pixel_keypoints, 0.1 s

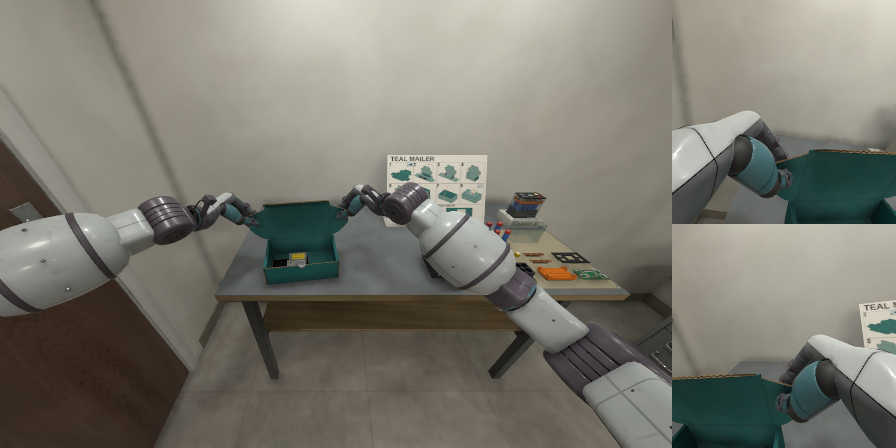R 15 -35 748, -66 49 57, 6 -72 69, 0, tips 22 47 153, 29 65 154, 5 66 154. L -262 -13 716, 59 40 70, 31 69 -65, 0, tips 22 -47 153, 29 -65 154, 6 -65 155. Base. Head 0 34. Camera 559, 0 -82 -57

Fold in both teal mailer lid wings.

R530459477502489490504483490t502515495i499490496m501495497 L382473479418498492417493491t502485495i500509496m500506497 B500500500 E499500
